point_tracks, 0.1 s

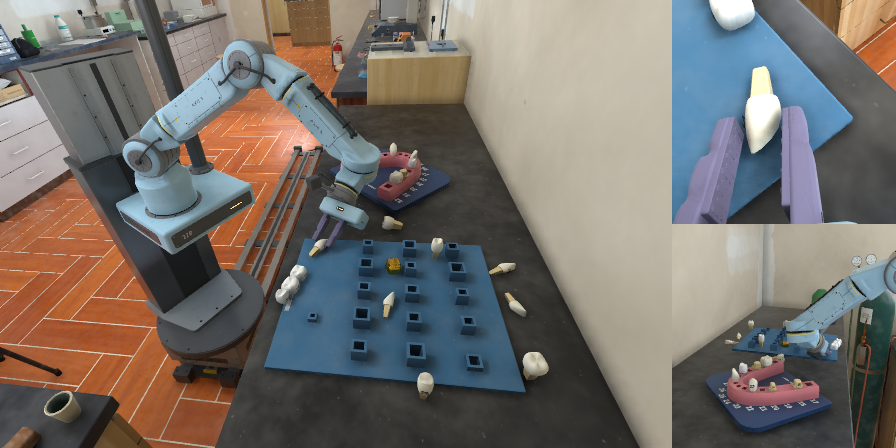R -36 28 733, -47 87 -16, -80 -34 50, 26. Camera 491, -6 -79 -61
0: (344.4, 188.9, 0.752)
1: (327.0, 239.6, 0.721)
2: (310.6, 232.0, 0.744)

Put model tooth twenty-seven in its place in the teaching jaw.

0: (343.3, 191.6, 0.751)
1: (326.0, 242.5, 0.720)
2: (309.6, 234.8, 0.743)
